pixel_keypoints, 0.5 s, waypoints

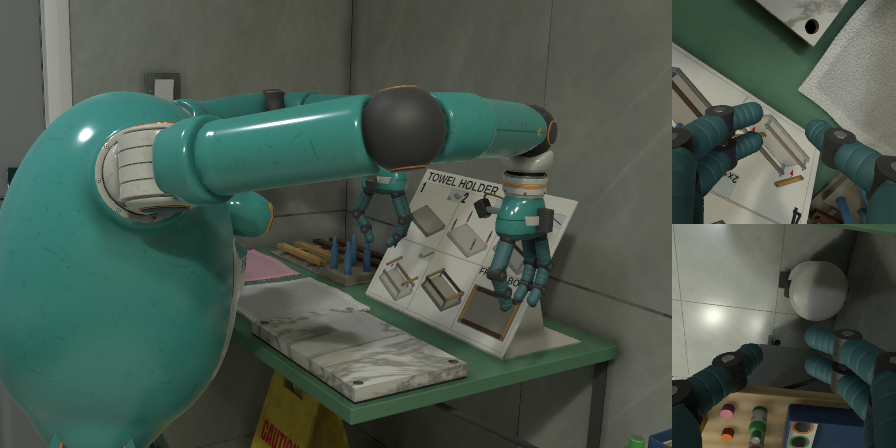R 256 103 1163, -3 98 21, 74 -12 66, 29, tips 0 -24 145, 12 23 146, -12 23 146. L 88 25 1595, -3 98 20, -90 -12 41, 29, tips 0 24 145, 12 -23 146, -12 -23 146. Base. Camera 507, 3 -98 -21

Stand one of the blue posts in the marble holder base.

R684483499667612498689602501t500500500i500500500m500500500 L516420607501499606525504606t500500500i500500500m500500500 B500500500
